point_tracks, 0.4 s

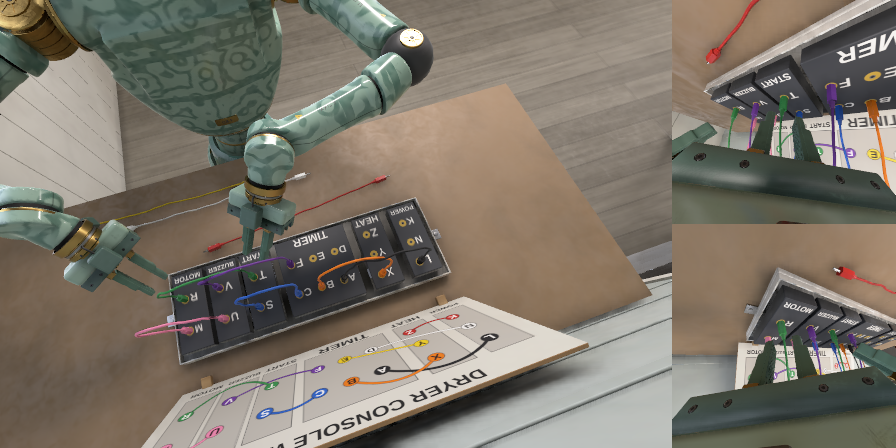R -342 108 596, 56 59 59, 54 -79 28, 24. L -155 53 615, -24 84 49, 91 37 -19, 25. Base. Camera 1534, -2 -37 -93
0: (88.0, 245.8, 0.525)
1: (144.4, 290.8, 0.590)
2: (161.0, 270.7, 0.602)
10: (262.7, 195.7, 0.556)
11: (265.1, 254.8, 0.610)
12: (244.9, 245.8, 0.619)
base: (0.000, 0.000, 0.000)

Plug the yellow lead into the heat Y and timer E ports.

0: (36.6, 244.9, 0.477)
1: (111.6, 271.2, 0.577)
2: (120.2, 247.5, 0.587)
10: (250.2, 165.6, 0.528)
11: (266.8, 222.0, 0.606)
12: (248.4, 212.7, 0.620)
